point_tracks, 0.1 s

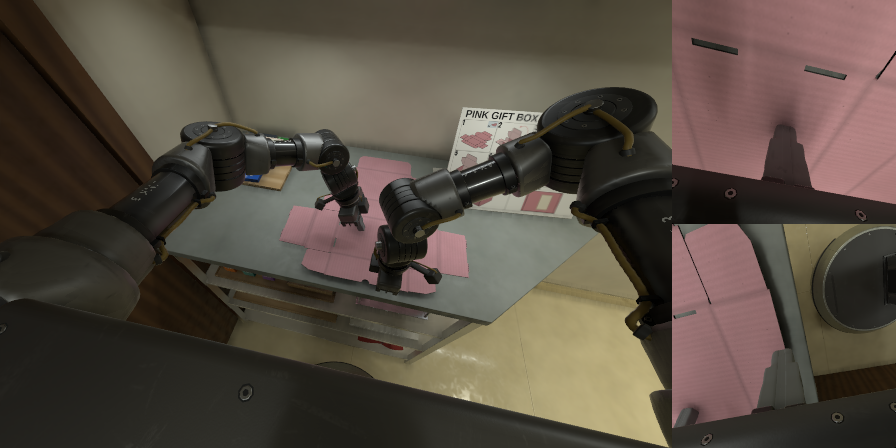R 122 144 633, 2 53 84, -23 82 -52, 0. L 77 8 776, 33 61 72, 23 -79 57, 0. Base. Head 11 54. Camera 651, 0 -58 -81
0: (391.6, 260.7, 0.531)
1: (383.9, 276.4, 0.638)
2: (382.8, 283.8, 0.627)
10: (348.4, 199.3, 0.689)
11: (360.4, 223.0, 0.781)
12: (359.3, 228.1, 0.770)
base: (0.000, 0.000, 0.000)
head: (0.200, 0.948)

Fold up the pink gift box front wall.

0: (387.1, 282.2, 0.535)
1: (381.2, 286.7, 0.649)
2: (380.0, 294.5, 0.641)
10: (348.3, 202.2, 0.699)
11: (360.1, 225.5, 0.790)
12: (359.0, 230.6, 0.779)
head: (0.198, 0.948)
